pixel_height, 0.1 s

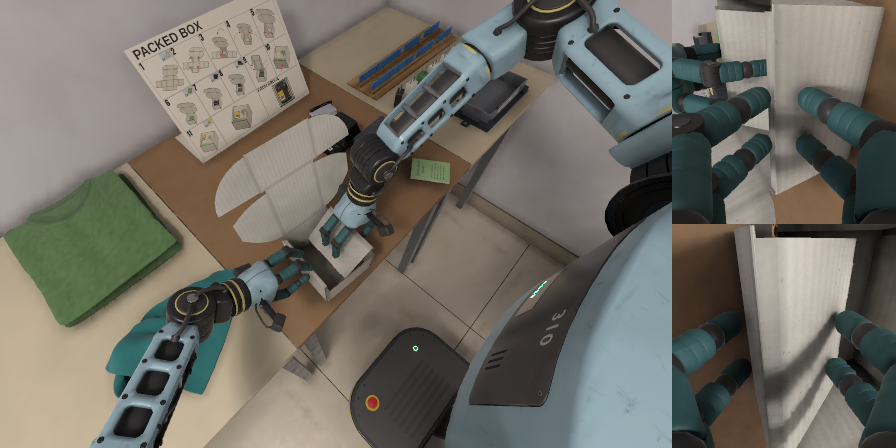R 4 600 312, -24 95 -20, -73 -31 -61, 58, tips 19 -34 131, 19 40 131, -19 38 131, -19 -32 131. L -85 570 235, 66 50 56, -38 87 -33, 16, tips 19 16 131, 19 -16 131, -19 -16 131, -19 17 131. Base. Camera 654, -2 86 51, 100 2 0

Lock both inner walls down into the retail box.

R344238051504500495502t500499500i500500500m500500500r500505500 L300266082499500500486t500500500i500505498m500505499 B500500500
